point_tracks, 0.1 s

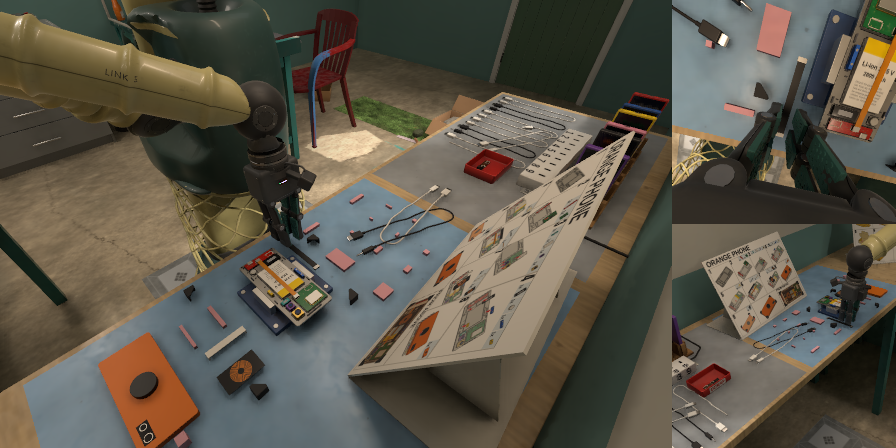R -96 13 648, 10 80 59, -72 47 -51, 17. Base. Camera 480, -1 -74 -67
0: (272.2, 174.8, 0.577)
1: (292.6, 225.2, 0.658)
2: (277.4, 234.3, 0.639)
base: (0.000, 0.000, 0.000)

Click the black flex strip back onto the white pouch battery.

0: (272.6, 178.4, 0.582)
1: (292.8, 228.0, 0.662)
2: (277.8, 237.2, 0.643)
